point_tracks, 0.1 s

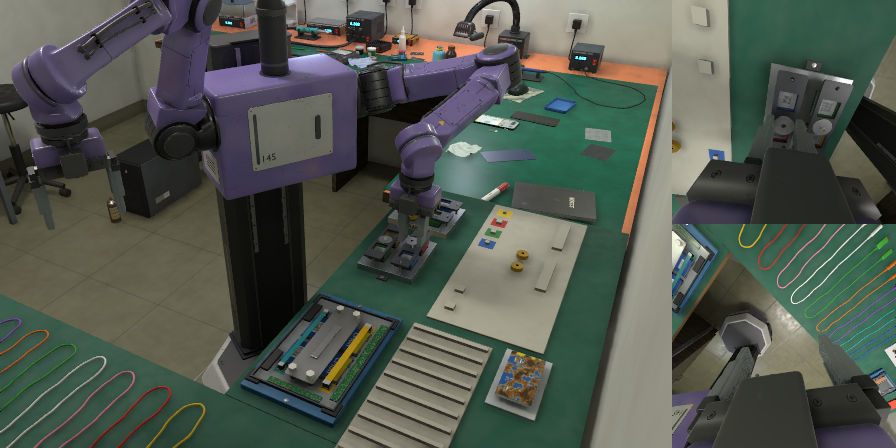R -390 -21 934, 1 85 53, -88 26 -40, 94. L 161 27 1269, 1 85 53, -88 -24 40, 29. Base. Camera 1563, -1 -85 -53
0: (65.2, 138.5, 0.870)
1: (121.7, 200.8, 0.956)
2: (44.9, 218.9, 0.911)
10: (414.9, 185.9, 1.205)
11: (400.6, 233.0, 1.279)
12: (422.2, 238.8, 1.259)
base: (0.000, 0.000, 0.000)

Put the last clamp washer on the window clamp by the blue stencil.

10: (414.8, 189.6, 1.211)
11: (401.8, 236.7, 1.283)
12: (420.7, 241.8, 1.266)
